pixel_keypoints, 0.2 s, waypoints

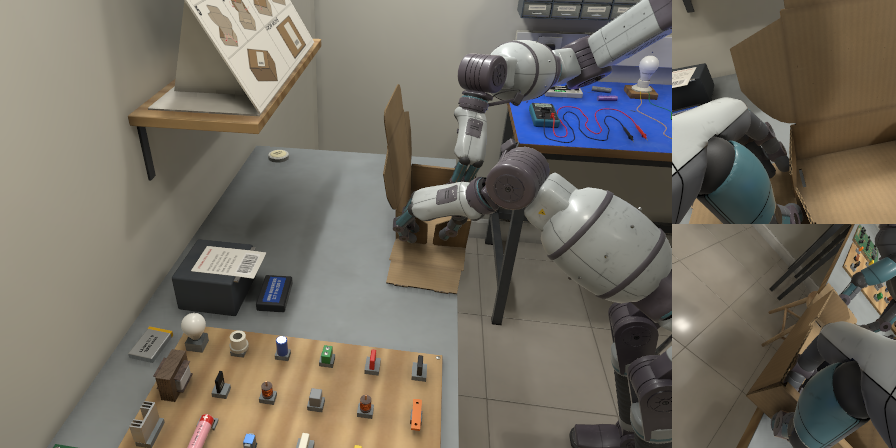R 282 -97 1292, -19 69 70, -17 68 -71, 4, tips 22 48 151, 29 73 154, 6 71 153. L 188 15 1102, 3 54 84, 99 10 -10, 41, tips 22 -30 152, 30 -89 154, 6 -93 154. Base. Camera 1467, -1 -84 -55

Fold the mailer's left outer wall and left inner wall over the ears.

R637376500619433498619441502t504522491i500481492m500493497 L600459500604512501582509499t501491498i500506499m500505499
